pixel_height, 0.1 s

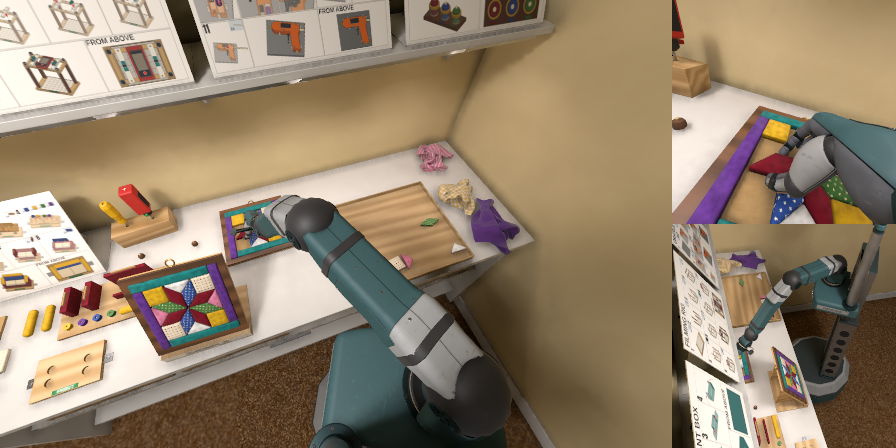R -334 838 531, -45 89 -9, -20 0 98, 18, tips 15 24 124, 15 69 125, 7 45 66. Base. Head 9 56. Camera 864, 0 83 56, 100 0 0

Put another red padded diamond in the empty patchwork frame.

R245231026499503504485t501505499i500495499m500500500 B500500500 E500500
